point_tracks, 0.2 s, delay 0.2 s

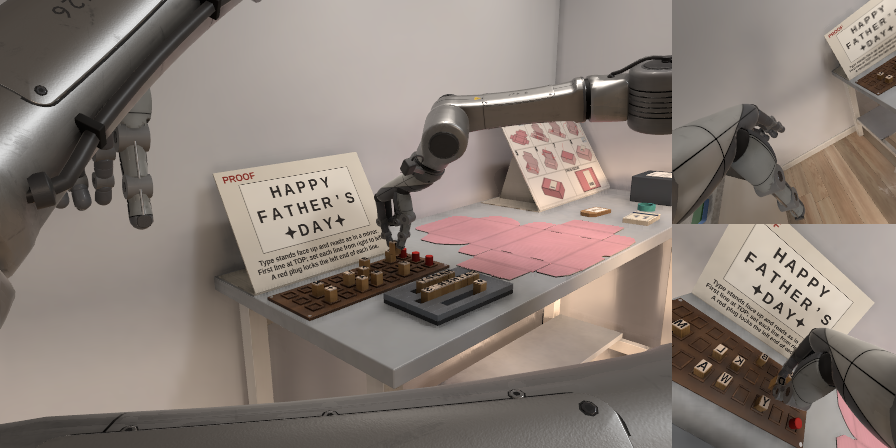R 114 32 1023, 5 97 25, -62 -17 76, 2, tips 16 38 134, 18 64 135, 7 48 75, -10 43 66. L -180 -20 442, 5 97 25, 68 15 -72, 104, tips 9 10 133, 25 -112 135, 6 -113 135, -11 -113 131. Base. Camera 364, -5 -97 -25
0: (393.1, 177.7, 0.993)
1: (398.5, 240.6, 1.015)
2: (390.4, 238.5, 1.031)
3: (0.016, 0.038, 0.134)
4: (0.018, 0.064, 0.135)
5: (0.007, 0.048, 0.075)
6: (-0.010, 0.043, 0.066)
10: (93.9, 47.0, 0.412)
11: (149.7, 209.1, 0.397)
12: (91.2, 191.0, 0.486)
13: (0.009, 0.010, 0.133)
14: (0.025, -0.112, 0.135)
15: (0.006, -0.113, 0.135)
16: (-0.011, -0.113, 0.131)
base: (0.000, 0.000, 0.000)

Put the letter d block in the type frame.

0: (426.9, 177.8, 0.921)
1: (431.6, 245.5, 0.943)
2: (423.2, 243.2, 0.959)
3: (0.018, 0.059, 0.126)
4: (0.021, 0.044, 0.128)
5: (0.007, 0.048, 0.070)
6: (-0.010, 0.044, 0.062)
10: (94.4, 46.5, 0.411)
11: (150.2, 208.7, 0.397)
12: (91.6, 190.6, 0.486)
